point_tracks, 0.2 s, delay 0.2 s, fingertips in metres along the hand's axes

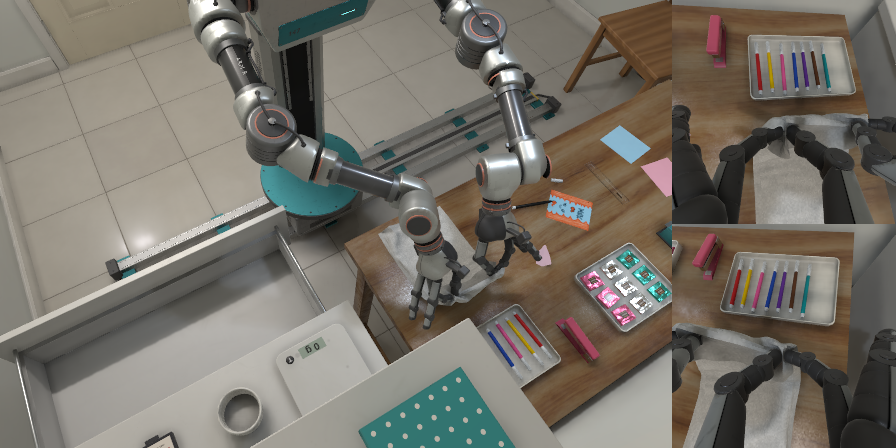R 259 157 1057, 41 75 52, -74 60 -30, 0, tips 0 -11 145, 23 100 132, 0 7 145, -23 99 132. L 364 101 1075, 12 89 44, -94 25 -25, 1, tips 0 11 145, 23 -100 131, 0 -8 145, -23 -100 131. Base. Camera 1857, 1 -49 -87
0: (434.0, 254.5, 0.995)
1: (452.7, 289.8, 1.060)
2: (446.8, 295.6, 1.054)
3 thumb: (0.000, -0.011, 0.145)
4 index: (0.023, 0.100, 0.132)
5 middle: (0.000, 0.007, 0.145)
6 ring: (-0.023, 0.099, 0.132)
10: (494.9, 220.3, 1.023)
11: (489.7, 268.3, 1.073)
12: (497.5, 265.7, 1.078)
13 thumb: (0.000, 0.011, 0.145)
14 index: (0.023, -0.100, 0.131)
15 middle: (0.000, -0.008, 0.145)
16 ring: (-0.023, -0.100, 0.131)
base: (0.000, 0.000, 0.000)

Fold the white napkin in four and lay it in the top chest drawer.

0: (433.7, 248.0, 0.982)
1: (452.6, 284.0, 1.047)
2: (446.6, 289.8, 1.041)
3 thumb: (0.000, -0.008, 0.144)
4 index: (0.023, 0.102, 0.129)
5 middle: (0.000, 0.001, 0.142)
10: (495.9, 213.7, 1.009)
11: (490.5, 262.5, 1.060)
12: (498.0, 260.1, 1.065)
13 thumb: (0.000, 0.008, 0.144)
15 middle: (0.000, 0.000, 0.142)
16 ring: (-0.023, -0.099, 0.132)
